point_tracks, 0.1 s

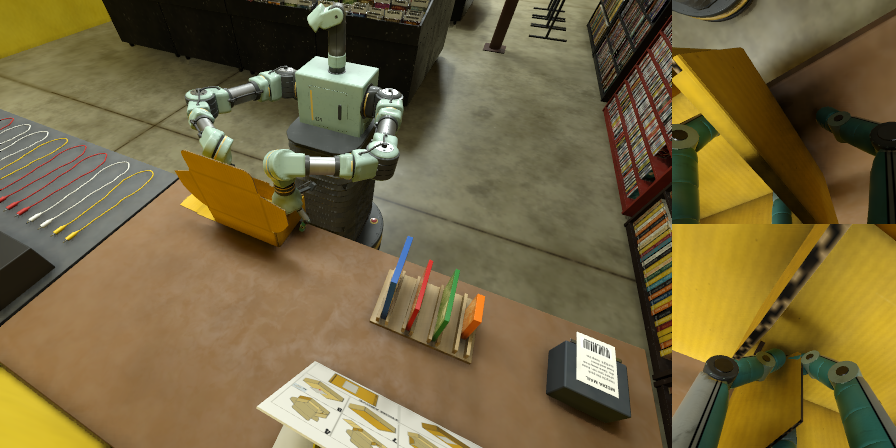R -353 -44 1021, -7 74 67, 89 35 -30, 0, tips 0 -7 144, 3 9 144, -5 4 146. L -146 -2 973, -1 65 76, 90 33 -27, 70, tips 0 41 146, 37 -25 147, -37 -25 146. Base. Camera 768, 0 -65 -76
0: (224.3, 180.2, 0.941)
1: (228.2, 208.9, 1.024)
2: (232.9, 210.9, 1.018)
3: (0.000, -0.007, 0.144)
4: (0.003, 0.009, 0.144)
5: (-0.005, 0.004, 0.146)
10: (285.4, 195.8, 0.882)
11: (301.8, 227.1, 0.961)
12: (277.7, 217.8, 0.985)
13: (0.000, 0.041, 0.146)
14: (0.037, -0.025, 0.147)
15: (-0.037, -0.025, 0.146)
base: (0.000, 0.000, 0.000)

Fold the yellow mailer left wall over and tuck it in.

0: (224.8, 184.2, 0.952)
1: (224.8, 210.2, 1.041)
2: (237.9, 215.8, 1.025)
3: (0.000, 0.019, 0.127)
4: (-0.024, -0.015, 0.115)
5: (0.028, -0.016, 0.113)
10: (285.8, 197.1, 0.882)
11: (292.8, 224.6, 0.971)
12: (287.5, 222.6, 0.976)
13: (0.000, 0.010, 0.135)
14: (-0.004, 0.002, 0.126)
15: (0.003, 0.002, 0.126)
